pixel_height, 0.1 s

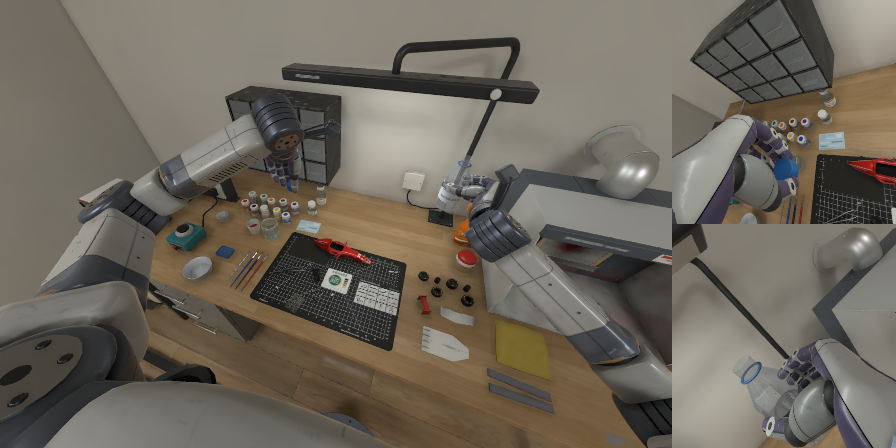R 311 327 474, -33 26 91, 94 0 34, 48, tips 15 12 124, 21 74 125, 4 75 125, -12 75 121, -27 70 109. L -110 345 491, 0 100 0, 26 0 -96, 20, tips 14 -31 124, 21 -65 125, 4 -67 125, -12 -61 122, -27 -62 109. Base. Head 20 45. Camera 673, 0 71 71, 100 0 0

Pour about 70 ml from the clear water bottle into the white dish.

R461174366500500500485t501537491i499479494m500489497r501495499l500500500 L292176349500500500485t503471488i499520493m501513495r500499500l500500500 B500500500
